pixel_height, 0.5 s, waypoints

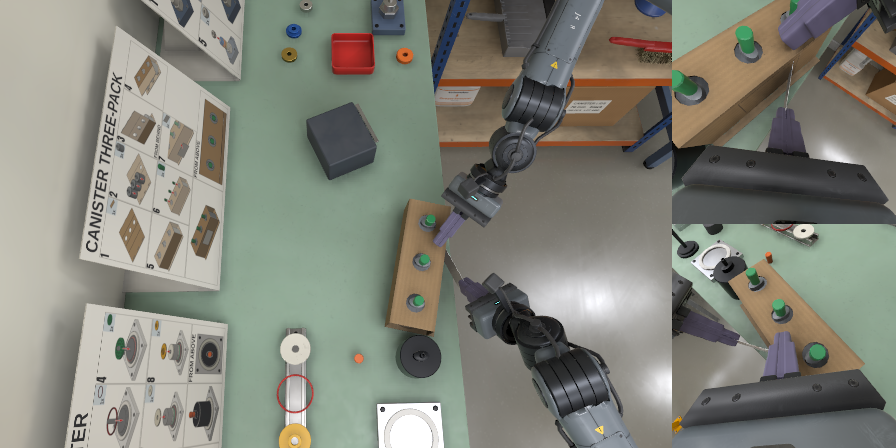R 223 866 268, -46 69 -56, -78 0 63, 0. L 274 898 180, -29 76 58, 90 0 44, 0. Base. Camera 954, 2 95 32, 100 -3 0

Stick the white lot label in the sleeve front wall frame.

R440238080501500500500 L460286056499481499500 B500500500
